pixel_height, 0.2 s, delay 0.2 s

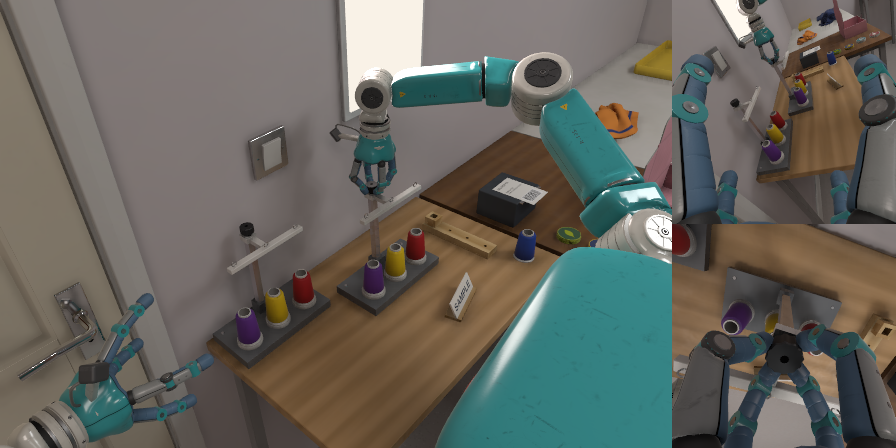R 49 589 959, -2 100 1, 95 1 31, 18, tips 0 -20 122, 21 0 122, 0 11 121, -11 0 121. L -235 497 443, 57 11 82, 79 -33 -51, 126, tips 0 73 123, 73 0 123, 0 -73 123, -73 0 123. Base. Camera 821, -3 58 82, 100 5 0

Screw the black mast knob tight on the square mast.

R374186234501474500508t500495500i505500500m500505500r496500500 L166353325500500500500
